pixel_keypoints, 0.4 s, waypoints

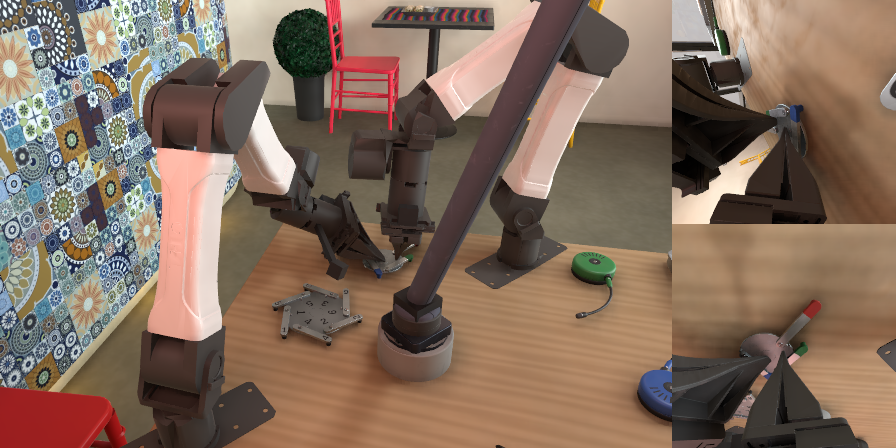R 104 50 909, -7 93 35, 100 8 -1, 0. L 74 57 906, 82 32 47, -55 66 52, 0. Camera 1327, -2 -86 -51

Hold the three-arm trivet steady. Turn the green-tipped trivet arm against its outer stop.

R578452475 L484516500
